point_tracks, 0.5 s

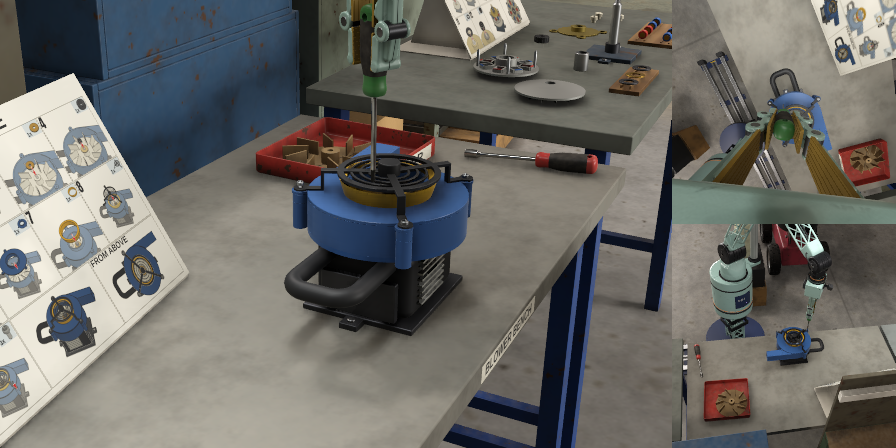R 41 -196 1089, 0 92 40, -56 -33 76, 30. Base. Camera 603, 0 -92 -40
0: (374.2, -70.3, 1.041)
1: (386.7, 47.9, 1.070)
2: (359.6, 39.2, 1.108)
base: (0.000, 0.000, 0.000)

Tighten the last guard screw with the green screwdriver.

0: (347.6, -74.2, 1.065)
1: (355.4, 37.5, 1.112)
2: (337.8, 36.6, 1.115)
